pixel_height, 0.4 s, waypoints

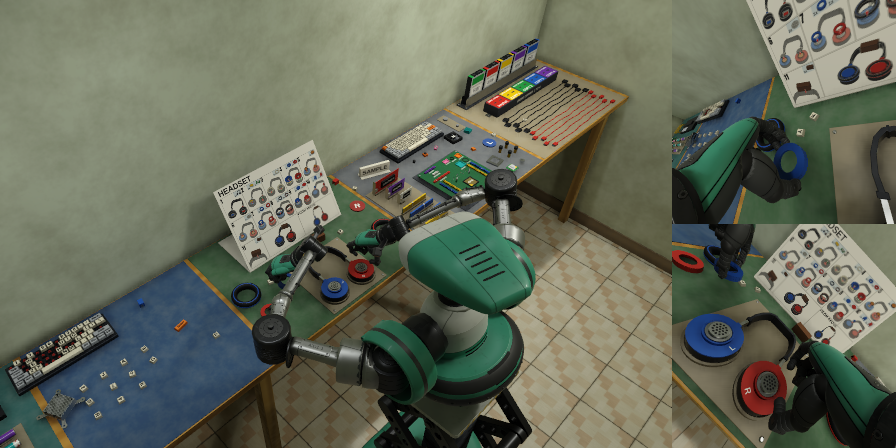R 88 1366 1240, -3 100 1, -84 -3 54, 28, tips 16 17 107, 16 77 108, 7 44 74, -10 40 66, -21 39 60. L -162 1355 1146, 0 100 1, 95 0 -30, 51, tips 15 -13 125, 24 -79 125, 6 -78 125, -10 -42 56, -22 -42 51. Base. Camera 1426, 0 70 72, 100 0 0

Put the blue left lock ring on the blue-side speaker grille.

R375251059500466497501t500500500i500500500m500500500r500500500l500500500 L306279078500451500485t501487499i499507499m500506499r500500500l500500500 B500500500
